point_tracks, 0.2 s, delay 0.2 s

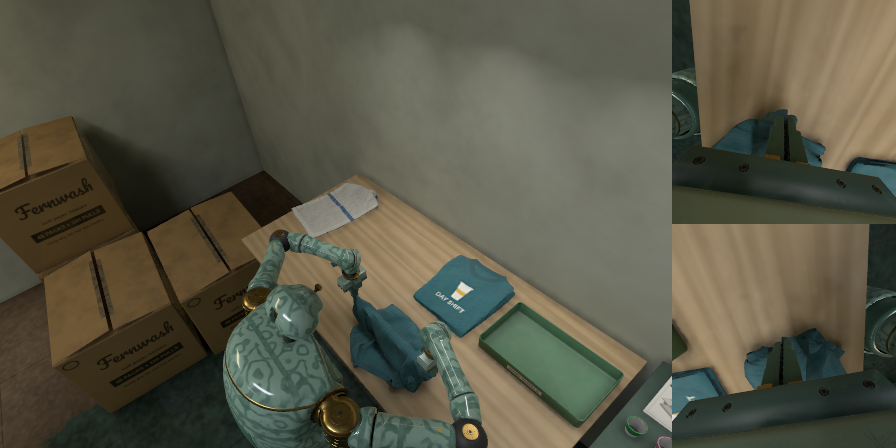R 324 486 1351, 14 73 67, -81 47 -35, 2. L 75 282 1646, 13 73 67, 81 -47 35, 3. Base. Camera 1428, -14 -73 -67
0: (433.7, 350.5, 1.271)
1: (435.1, 367.5, 1.355)
2: (430.3, 371.5, 1.347)
10: (350.3, 273.5, 1.565)
11: (355.8, 291.2, 1.650)
12: (351.2, 294.2, 1.642)
base: (0.000, 0.000, 0.000)

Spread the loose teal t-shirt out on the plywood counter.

0: (429.2, 353.5, 1.293)
1: (431.0, 370.1, 1.376)
2: (426.7, 373.6, 1.370)
10: (347.7, 281.2, 1.598)
11: (353.8, 297.6, 1.683)
12: (349.9, 300.3, 1.677)
